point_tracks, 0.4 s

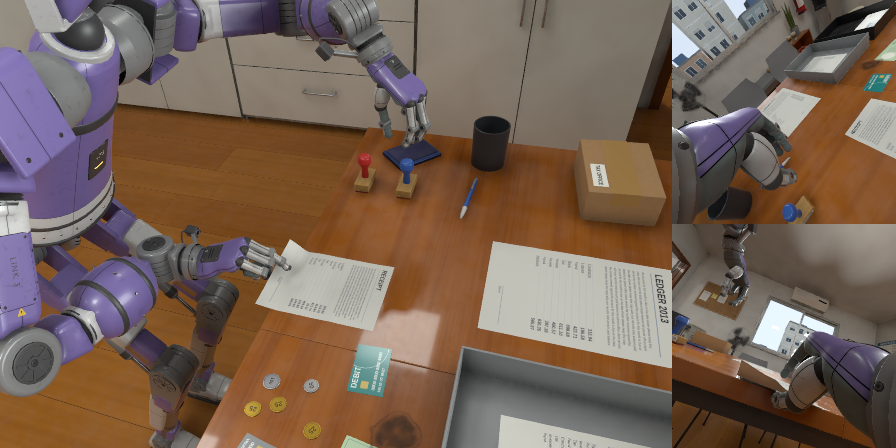R -102 83 983, 87 40 29, 46 -45 -76, 14, tips 15 26 125, 16 68 125, 6 43 74, -10 40 66. L 113 -159 981, 7 75 65, -77 -38 52, 29, tips 15 -25 125, 24 -68 125, 7 -69 126, -10 -40 66. Camera 1465, -7 -75 -65
0: (215.6, 243.4, 0.948)
1: (274.3, 273.1, 0.996)
2: (281.6, 265.7, 0.970)
3: (0.015, 0.026, 0.125)
4: (0.016, 0.068, 0.125)
5: (0.006, 0.043, 0.074)
6: (-0.010, 0.040, 0.066)
10: (398.2, 71.5, 0.902)
11: (386.6, 130.2, 0.993)
12: (409.3, 138.1, 0.968)
13: (0.015, -0.025, 0.125)
14: (0.024, -0.068, 0.125)
15: (0.007, -0.069, 0.126)
16: (-0.010, -0.040, 0.066)

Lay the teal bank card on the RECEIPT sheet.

0: (215.5, 243.5, 0.948)
1: (274.3, 273.2, 0.996)
2: (281.6, 265.7, 0.969)
4: (0.015, 0.068, 0.125)
10: (390.0, 115.5, 0.839)
11: (380.2, 172.5, 0.933)
12: (401.3, 185.4, 0.901)
13: (0.015, -0.023, 0.125)
14: (0.024, -0.070, 0.125)
15: (0.007, -0.070, 0.126)
